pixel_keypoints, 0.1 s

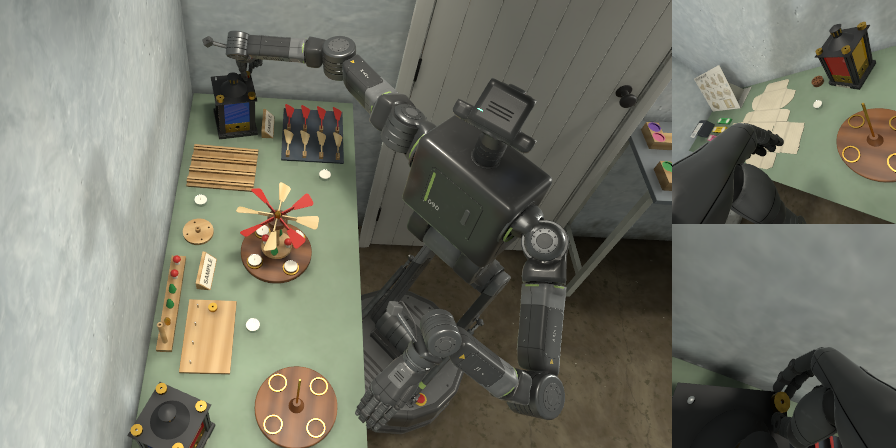R -295 -494 1962, -9 57 82, 21 -79 58, 21, tips 11 29 123, 25 65 125, 6 66 125, -10 40 60, -22 39 54. L 95 365 1272, -10 57 81, 74 -51 45, 96, tips 15 12 123, 21 -106 124, 4 -106 125, -13 -107 122, -28 -104 102. Base. Camera 1521, 10 -57 -81

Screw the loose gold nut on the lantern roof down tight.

R409229500412281499408265501t502496501i499504500m500503500r500500502l500500503 L554722500563728500525779500 B500500500
